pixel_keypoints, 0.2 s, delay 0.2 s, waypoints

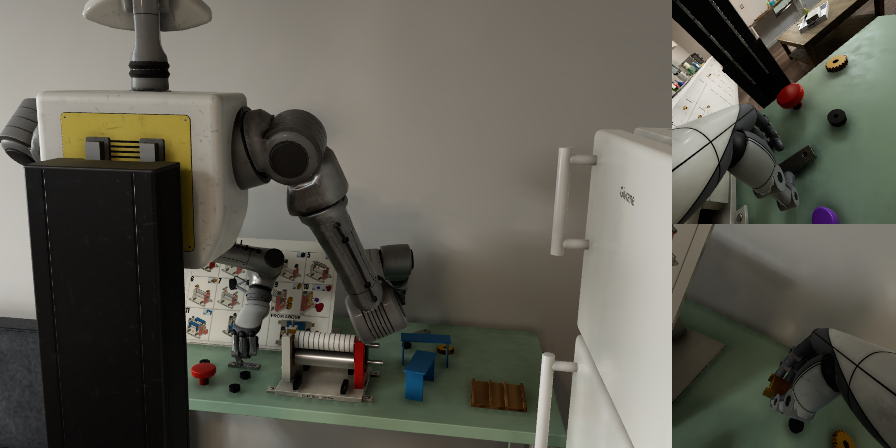R 130 246 1803, -15 94 32, 27 -27 92, 22, tips 15 31 134, 24 69 136, 6 70 135, -11 64 132. L -227 338 1668, -1 98 21, 23 -20 95, 19, tips 16 -26 122, 17 -76 123, 7 -47 80, -11 -43 71. Base. Camera 707, 1 -98 -21

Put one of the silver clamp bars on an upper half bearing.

R552563455543632454541626447t501518495i499490496m500493498 L408633500411698498407705502t500500500i500500500m500500500r500500500 B500500500
